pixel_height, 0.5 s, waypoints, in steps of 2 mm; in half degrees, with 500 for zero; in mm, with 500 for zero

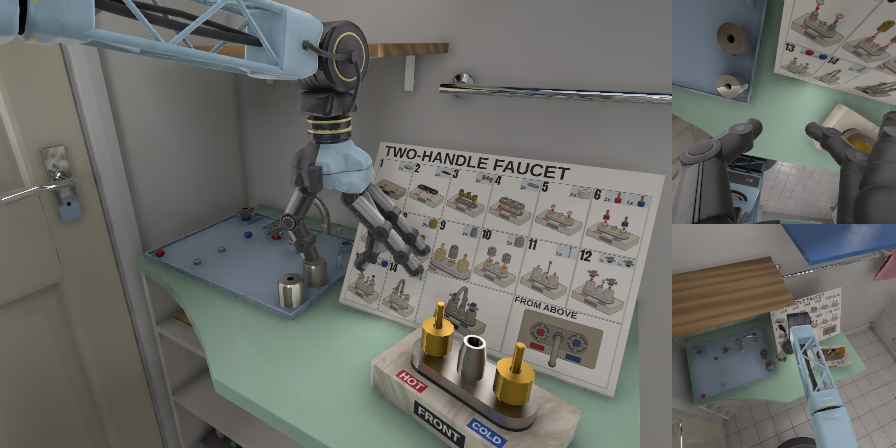R -4 292 552, 3 100 -1, 94 -4 -35, 58, tips 0 -42 176, 30 124 157, 0 40 177, -30 124 157. Camera 1250, 0 40 92, 100 1 0

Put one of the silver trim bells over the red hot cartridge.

R289263451500522500501t500500500i500500500m500499500r500500500
